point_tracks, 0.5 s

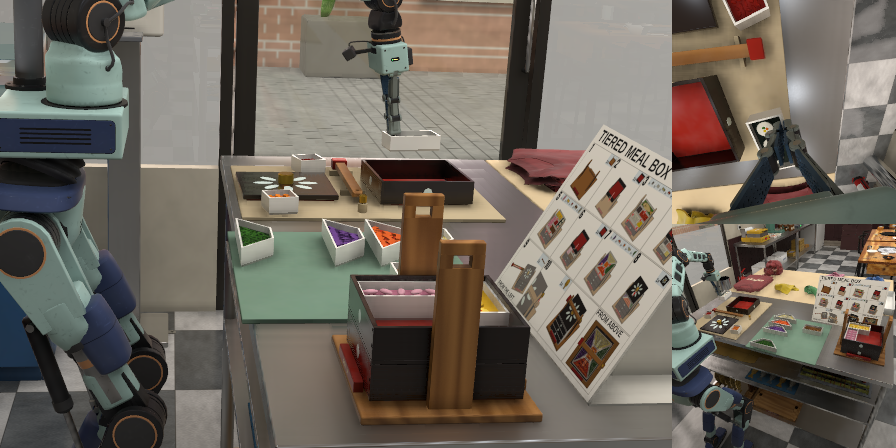R 125 -214 2431, 10 94 33, -29 -29 91, 2. Base. Camera 578, 5 -96 -28
0: (388.0, 69.7, 2.392)
1: (394.1, 125.3, 2.421)
2: (390.7, 123.2, 2.441)
base: (0.000, 0.000, 0.000)

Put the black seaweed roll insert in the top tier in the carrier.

0: (388.6, 61.6, 2.387)
1: (394.5, 117.3, 2.416)
2: (391.4, 115.5, 2.435)
